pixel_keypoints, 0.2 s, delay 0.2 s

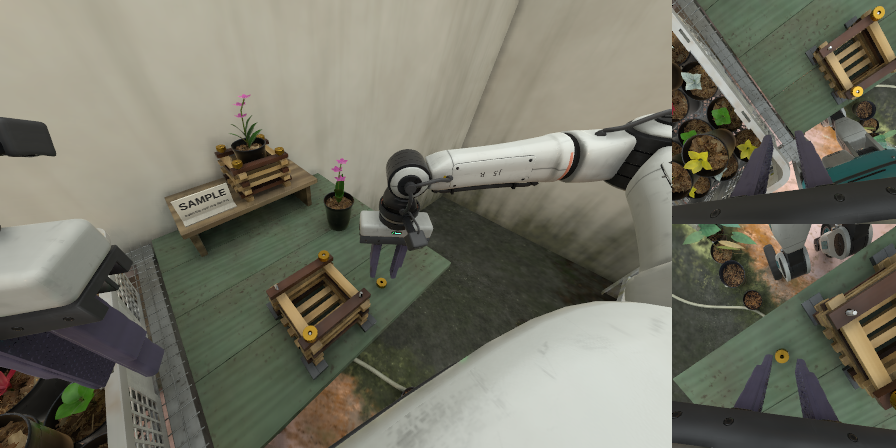R 111 111 528, 0 73 68, -100 -3 3, 36. L -211 140 223, 0 73 68, 97 -15 17, 35. Base. Camera 1303, 0 -73 -68

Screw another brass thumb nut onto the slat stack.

R555519508558569511535572502 L167623498319698499257719499 B500500500
